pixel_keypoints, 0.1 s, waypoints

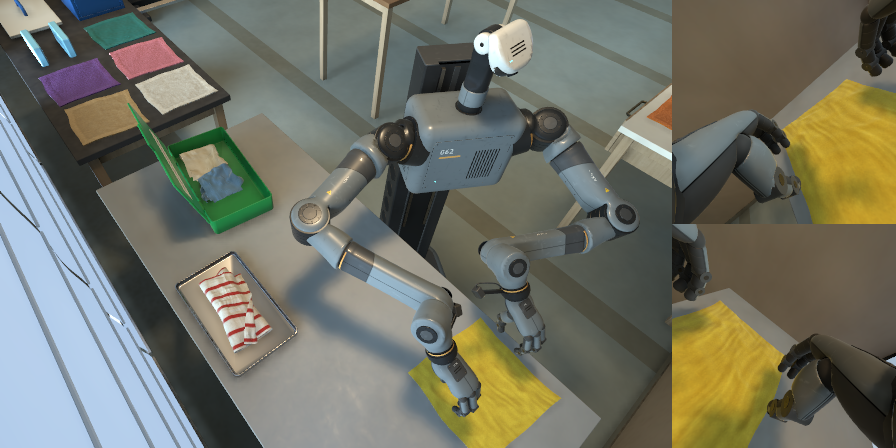R 274 379 974, 0 62 78, 63 61 -48, 43, tips 17 17 124, 26 77 125, 6 77 125, -15 77 121. L 435 283 1052, -1 62 78, -57 -65 51, 44, tips 17 -17 123, 26 -77 124, 6 -77 124, -15 -77 121. Base. Camera 1106, 3 -60 -80

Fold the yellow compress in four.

R631726517609740513631771512t500500500i500500500m500500500r500500500 L693649514668668509686694511t500500500i500501500m500500500r500500500 B500500500
